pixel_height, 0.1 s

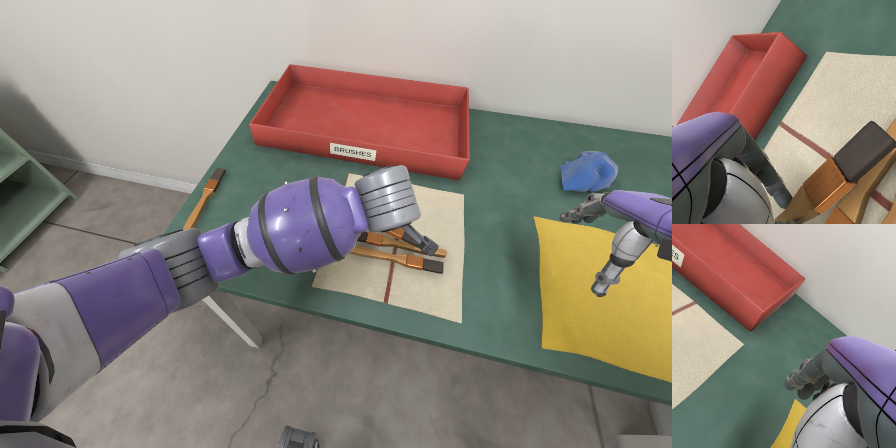R 357 365 211, 0 100 0, 12 0 99, 96, tips 15 -12 123, 21 106 124, 4 106 125, -13 107 122. L 86 474 341, -23 96 14, -52 -1 -85, 5, tips 15 -33 124, 16 -62 125, 6 -45 63, -10 -43 56. Base. Head 15 55. Camera 548, 0 82 57, 100 0 0

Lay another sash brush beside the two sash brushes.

R584248183500500500500 L393226065501482500495t502483494i503516494m500500500r500501500 B500500500
